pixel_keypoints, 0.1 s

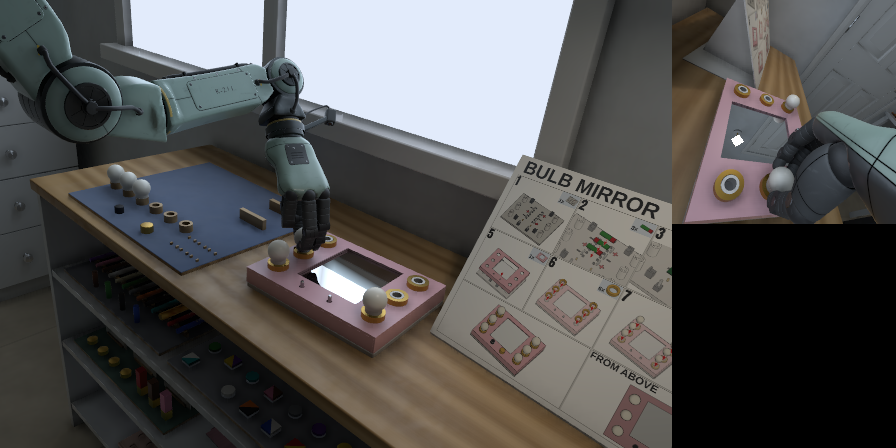R -53 20 941, -8 90 43, 37 43 -82, 26, tips 19 32 148, 31 77 151, 8 77 150, -13 51 67. Base. Camera 498, 9 -90 -43

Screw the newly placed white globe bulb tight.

R473416502466508496470521506t500500500i500500500m500500500r500499500 B500500500
